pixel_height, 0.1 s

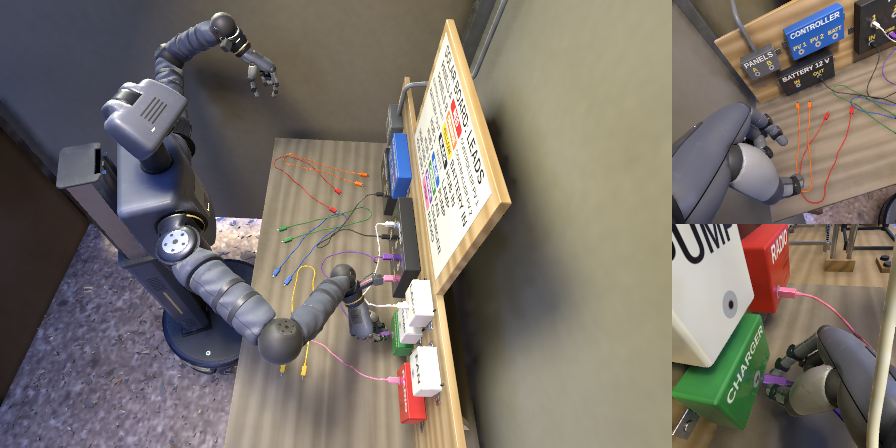R 188 1067 329, 64 77 -7, -11 0 -99, 0, tips 21 35 125, 24 56 126, 6 45 62, -10 43 55, -22 42 51. L -198 755 1024, 2 97 -26, -100 1 -6, 24, tips 16 -20 125, 15 -74 126, 6 -43 74, -10 -40 66, -22 -39 59. Base. Camera 1116, 4 83 56, 100 -5 0

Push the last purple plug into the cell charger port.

R381333049500500500499t498517494i495481491m500500500r500500500l500500500 L265092361500500500501t500500500i500500500m500500500r500500500l500500500 B500500500
